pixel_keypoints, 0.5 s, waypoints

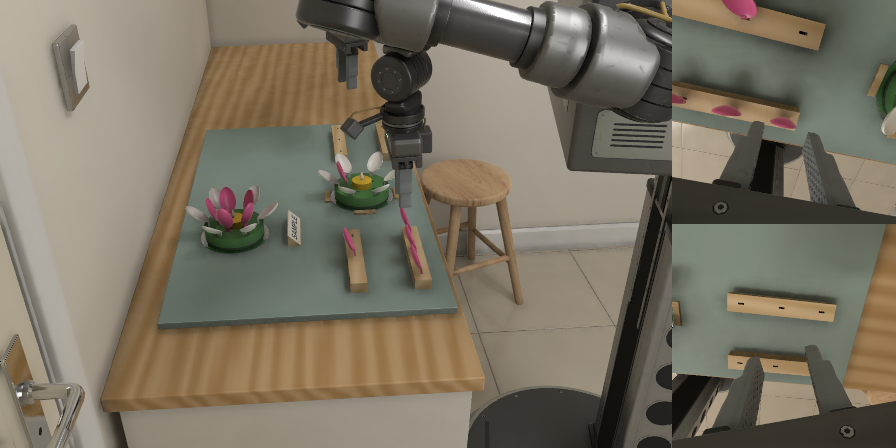R 23 -303 1508, 3 86 51, -38 -47 80, 38. L 112 -51 1191, 6 85 52, -5 -52 85, 36. Base. Camera 679, -3 -86 -51

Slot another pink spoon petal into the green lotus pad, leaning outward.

R509198500 L565383517564468516568493516 B500500500
